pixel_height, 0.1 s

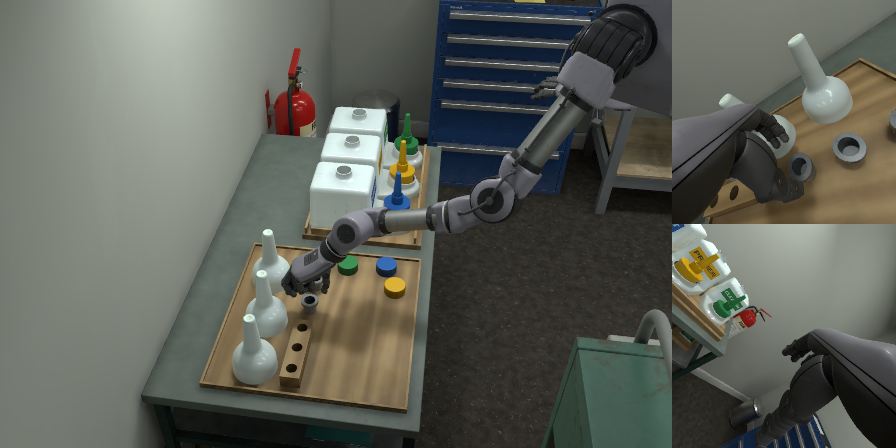R 619 999 1750, -23 77 60, -81 -49 33, 96, tips 15 -12 123, 26 105 124, 5 106 125, -16 106 122, -40 102 103. L -81 1151 1156, 0 100 0, 100 0 2, 57, tips 15 -11 125, 24 -82 125, 5 -83 125, -11 -40 66, -27 -37 59. Base. Camera 1234, -1 63 77, 100 1 0

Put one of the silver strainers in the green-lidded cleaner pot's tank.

R551105235t500500500i500500500r500500500 L308290077500500500496t500495499i500502501m500502499r500500499l500500499 B500500500
